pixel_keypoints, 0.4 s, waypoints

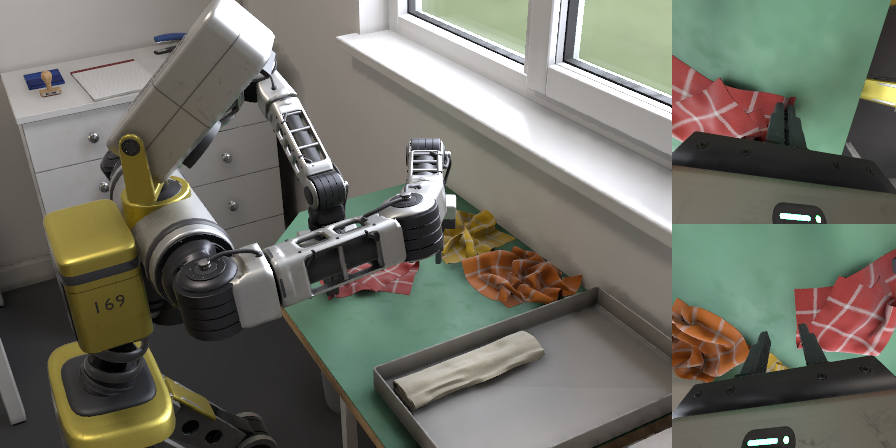R 168 60 1498, 5 86 50, -99 -2 14, 40. L -8 120 1505, 6 86 51, -98 13 -12, 3. Base. Camera 875, -5 -86 -50

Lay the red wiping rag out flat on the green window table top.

R587463500 L482512495479594495494592495 B500500500
